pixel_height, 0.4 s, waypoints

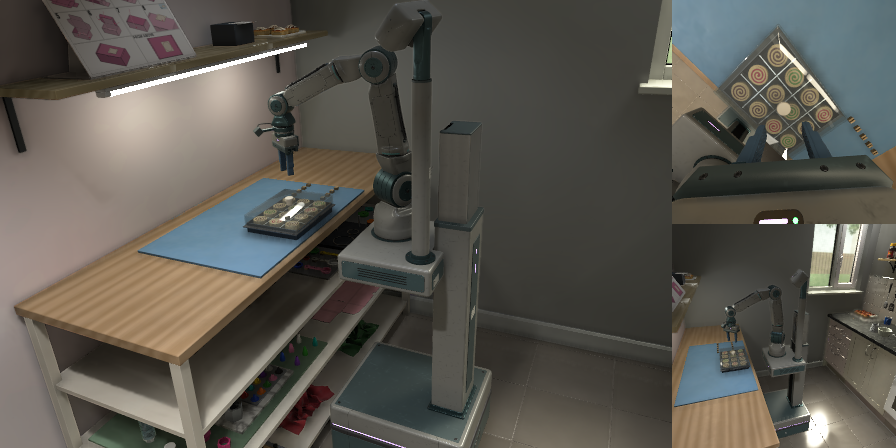R -199 580 1790, -1 100 0, -47 -1 88, 50. Base. Camera 781, -2 40 91, 100 6 0

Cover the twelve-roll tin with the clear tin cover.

done
